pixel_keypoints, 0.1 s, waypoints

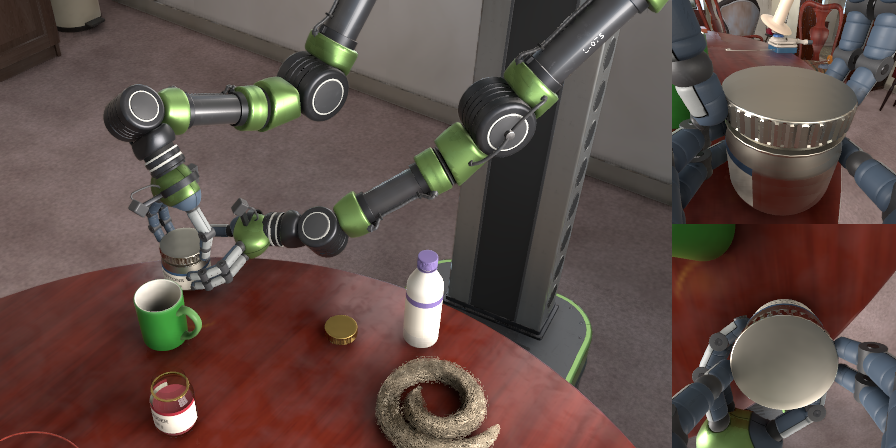R -254 30 1340, 0 77 63, -80 -38 47, 74, tips 0 -46 146, 12 46 147, -12 45 147. L -250 65 1371, -90 41 -17, -40 -58 71, 73, tips 0 45 145, 12 -45 146, -12 -45 146. Camera 950, 0 -77 -63

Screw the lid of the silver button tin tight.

R339438500360542498338507501t500531493i500477498m500479497 L418511501348535496361576504t500465492i500530495m500529496
